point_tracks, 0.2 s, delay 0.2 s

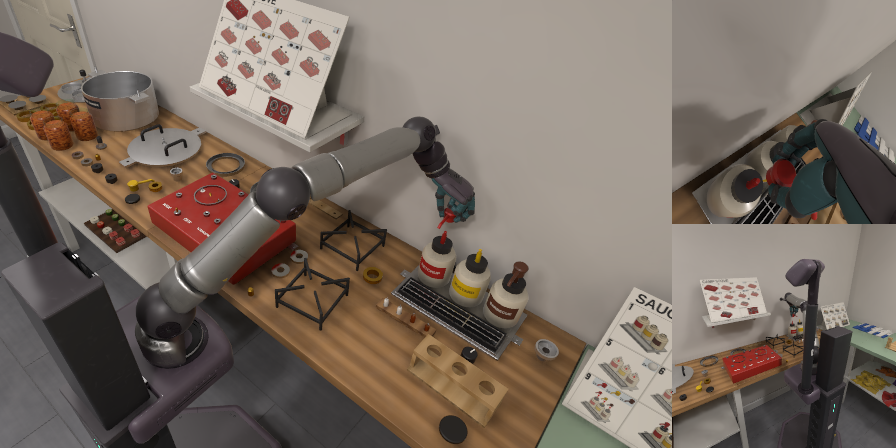R 283 -25 1137, -5 76 65, 96 22 -18, 19, tips 15 28 124, 24 62 126, 6 63 125, -10 43 56, -22 42 51. Base. Camera 942, 5 -76 -65
0: (460.8, 172.7, 1.059)
1: (441.7, 211.3, 1.140)
2: (457.7, 214.7, 1.133)
3: (0.015, 0.028, 0.124)
4: (0.024, 0.062, 0.126)
5: (0.006, 0.063, 0.125)
6: (-0.010, 0.043, 0.056)
7: (-0.022, 0.042, 0.051)
base: (0.000, 0.000, 0.000)

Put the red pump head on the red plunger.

0: (458.8, 177.2, 1.064)
1: (443.8, 214.4, 1.149)
2: (453.8, 216.7, 1.144)
3: (0.018, 0.051, 0.117)
4: (0.022, 0.050, 0.122)
5: (0.006, 0.054, 0.121)
7: (-0.021, 0.041, 0.051)
